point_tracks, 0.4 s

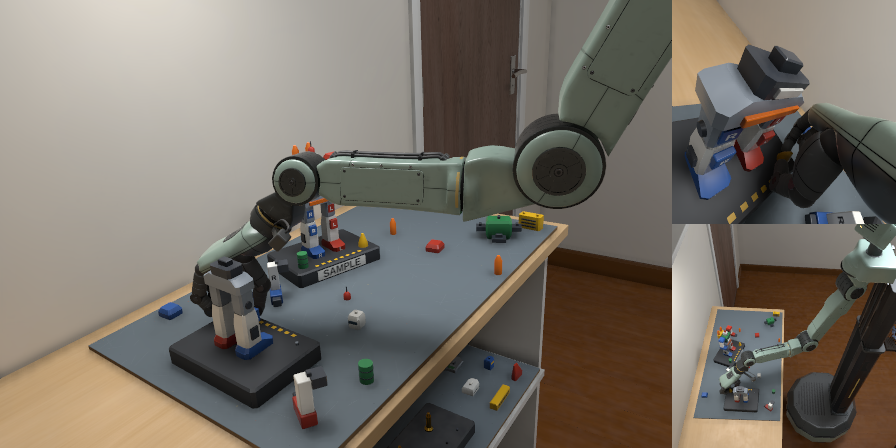R -167 149 874, 3 93 37, -99 -3 16, 6, tips 24 37 129, 25 69 131, 8 54 76, -14 52 68. Base. Camera 476, -8 -93 -36
0: (223.5, 247.9, 0.830)
1: (238.9, 316.4, 0.872)
2: (223.6, 315.4, 0.876)
3: (0.024, 0.037, 0.129)
4: (0.025, 0.069, 0.131)
5: (0.008, 0.054, 0.076)
6: (-0.014, 0.052, 0.068)
base: (0.000, 0.000, 0.000)

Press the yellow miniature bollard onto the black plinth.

0: (224.4, 252.5, 0.832)
1: (238.1, 320.5, 0.875)
2: (226.2, 319.8, 0.878)
3: (0.025, 0.052, 0.122)
4: (0.027, 0.055, 0.123)
5: (0.008, 0.053, 0.077)
6: (-0.013, 0.052, 0.068)
